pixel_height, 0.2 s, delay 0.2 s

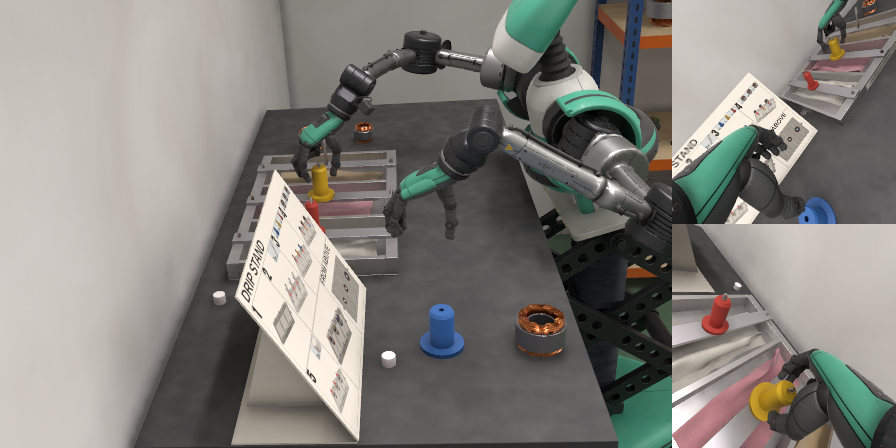R -90 736 1661, -2 100 0, -95 -2 -32, 46, tips 15 16 124, 23 77 125, 6 78 125, -10 41 62, -22 40 57. L 103 647 1202, 0 100 0, 91 1 -42, 71, tips 15 -4 125, 21 -90 126, 4 -90 126, -13 -90 122, -27 -92 108. Base. Camera 845, -3 46 89, 100 7 0

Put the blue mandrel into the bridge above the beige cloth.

R319171111500500500512t500494500i500506500m500506500r500499503l501500503 L424227198500500500499t500500500i500500500m500500500r500500500l500500500
